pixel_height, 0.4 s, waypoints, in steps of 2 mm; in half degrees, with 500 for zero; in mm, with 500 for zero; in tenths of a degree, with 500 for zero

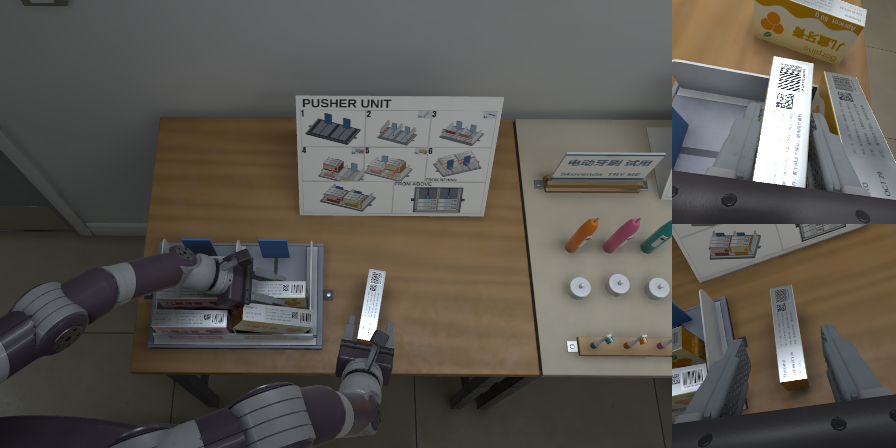R 66 1255 305, 14 61 78, 98 1 -18, 62. L -119 1332 401, 78 62 -2, -1 -2 -100, 39. Base. Camera 2254, 0 92 38, 100 0 0

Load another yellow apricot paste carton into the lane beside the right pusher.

R371326499500500500500 L278284465504499498495 B500500500
